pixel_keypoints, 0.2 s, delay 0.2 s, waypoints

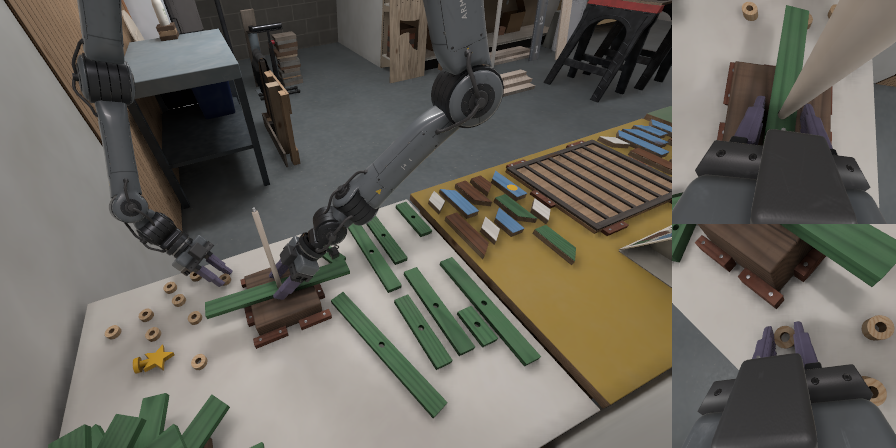R -313 146 839, 70 64 31, -33 68 -66, 29. L -142 149 749, -61 70 37, -32 -65 69, 53. Base. Camera 696, -6 -71 -70

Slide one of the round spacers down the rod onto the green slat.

R349534490388570480384578502 L474534495442567494449601494 B499500500
